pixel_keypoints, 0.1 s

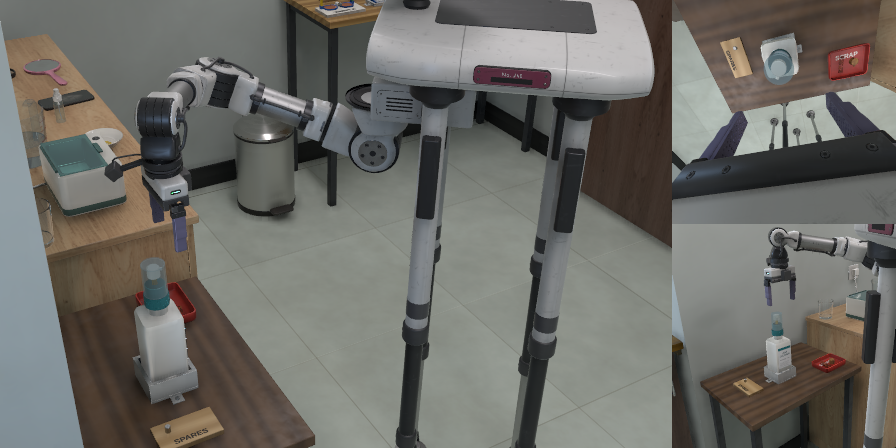R -302 10 1608, -1 85 53, -50 -46 73, 102. Base. Camera 1204, 1 -85 -53

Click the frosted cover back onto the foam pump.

R337412503356524502330476505 B500500500
